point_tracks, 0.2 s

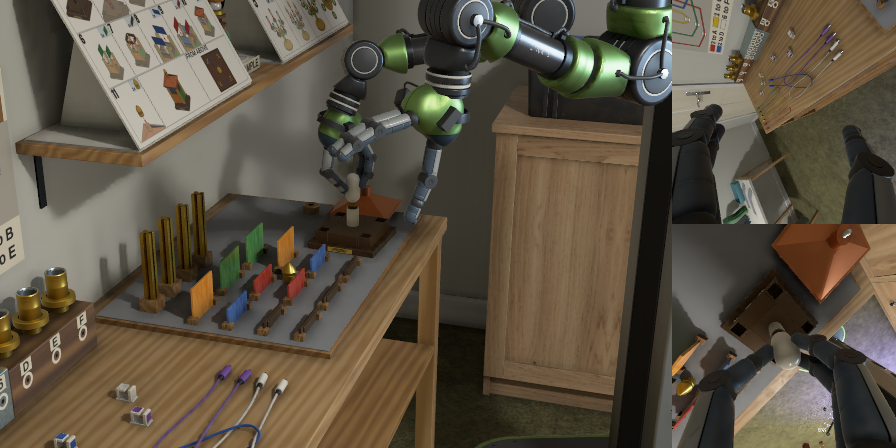R 30 -80 1970, 19 87 46, 85 -38 38, 17, tips 0 -18 146, 12 16 147, -12 16 146. L 56 -55 1344, -63 77 -2, 64 54 55, 126, tips 0 75 145, 12 -74 147, -12 -74 147. Base. Camera 790, 0 -93 -37
0: (338.9, 123.8, 1.916)
1: (342.3, 184.8, 1.964)
2: (358.7, 177.7, 1.977)
3: (0.000, -0.018, 0.146)
4: (0.012, 0.016, 0.147)
5: (-0.012, 0.016, 0.146)
10: (435.8, 109.8, 1.347)
11: (411.4, 211.4, 1.384)
12: (341.9, 148.5, 1.304)
13: (0.000, 0.075, 0.145)
14: (0.012, -0.074, 0.147)
15: (-0.012, -0.074, 0.147)
base: (0.000, 0.000, 0.000)

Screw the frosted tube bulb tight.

0: (338.8, 123.6, 1.915)
1: (341.3, 185.1, 1.962)
2: (359.7, 177.1, 1.978)
3: (0.000, -0.022, 0.146)
4: (0.012, 0.019, 0.147)
5: (-0.012, 0.019, 0.147)
10: (435.8, 109.9, 1.346)
11: (411.4, 211.6, 1.384)
12: (341.9, 148.7, 1.304)
